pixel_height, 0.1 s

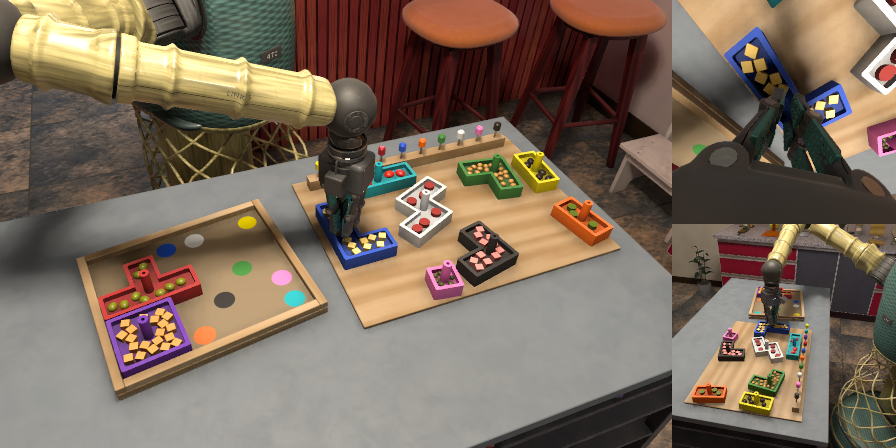R 27 683 730, 0 100 0, 88 0 -47, 11. Base. Camera 748, 1 69 73, 100 -2 0

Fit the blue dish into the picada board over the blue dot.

R344217071500500500496 B500500500
